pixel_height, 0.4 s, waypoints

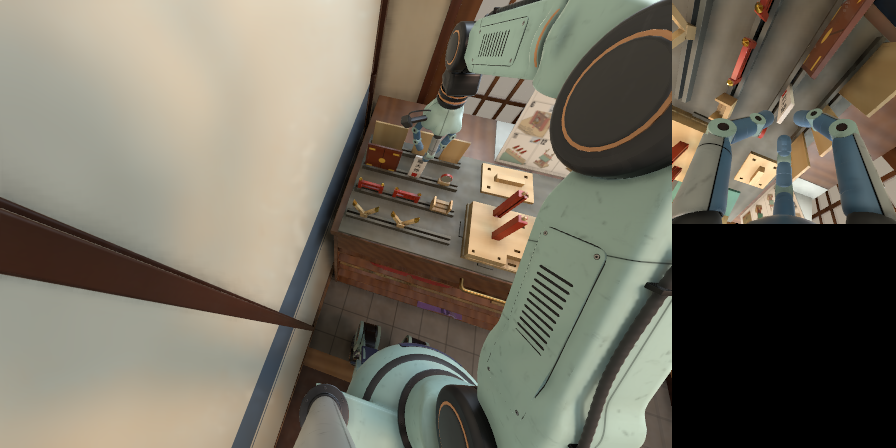R 244 506 448, 2 100 -2, 27 1 96, 28, tips 0 -22 147, 19 10 147, -19 11 147. Base. Camera 641, 0 91 42, 100 0 0

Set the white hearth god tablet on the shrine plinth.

R422156108502504502501t500500500i500501500m500500500 B500500500
